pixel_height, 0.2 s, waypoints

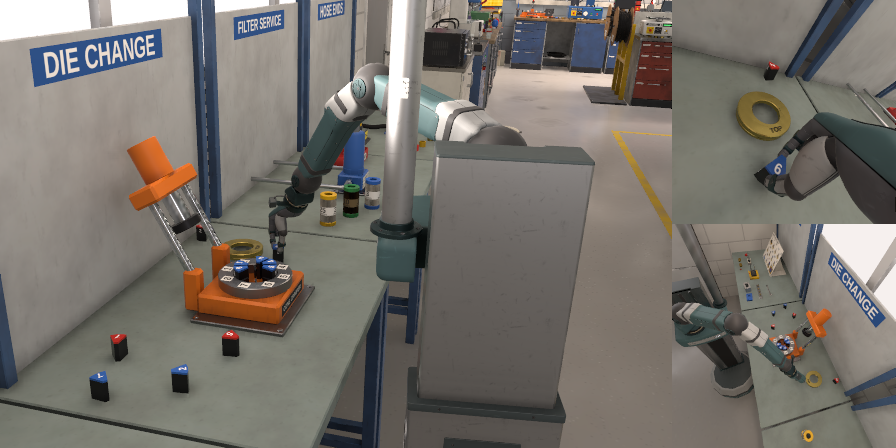R -143 711 1700, -8 99 -14, -45 9 89, 15, tips 15 25 124, 15 65 125, 6 45 65. Base. Camera 754, 1 35 94, 100 -3 0

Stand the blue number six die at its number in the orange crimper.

R276242054500500500485t502518495i503482494m500500499 B500500500
